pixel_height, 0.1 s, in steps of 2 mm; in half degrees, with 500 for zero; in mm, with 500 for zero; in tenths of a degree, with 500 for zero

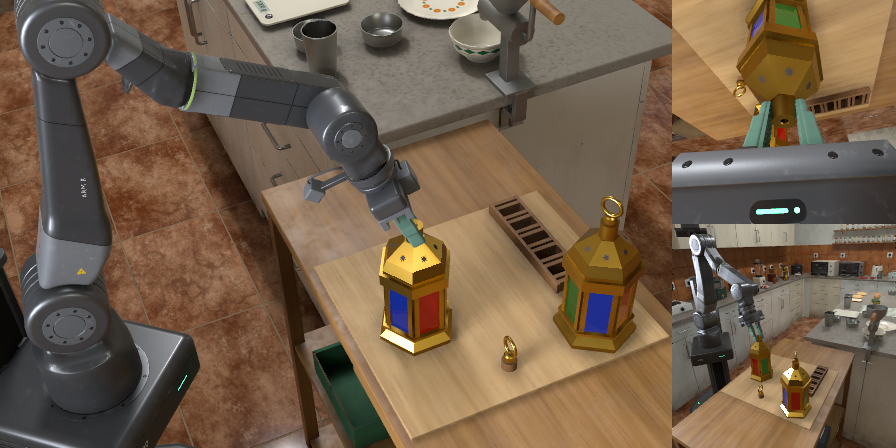R 39 940 1019, 40 92 6, -16 0 99, 25. Base. Camera 1976, -5 67 74, 100 8 0

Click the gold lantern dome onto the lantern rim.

R412229518500500500520 B500500500
